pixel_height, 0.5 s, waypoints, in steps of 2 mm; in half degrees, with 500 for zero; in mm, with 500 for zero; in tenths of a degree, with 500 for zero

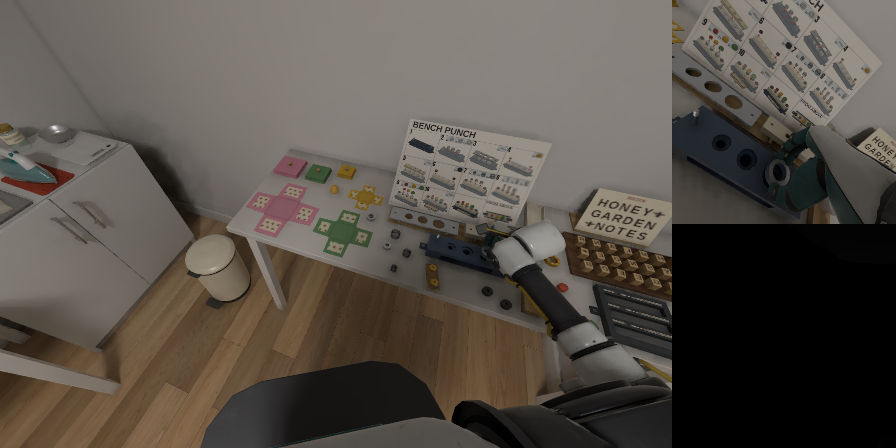R 448 645 434, 1 100 2, 35 -2 94, 32, tips 16 23 124, 24 70 125, 6 69 125, -10 42 56, -22 41 51. Base. Camera 1517, 0 77 64, 100 0 0

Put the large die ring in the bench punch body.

R487250431500500499485t501515497i499493498m500493498r500500500l500500500 B500500500
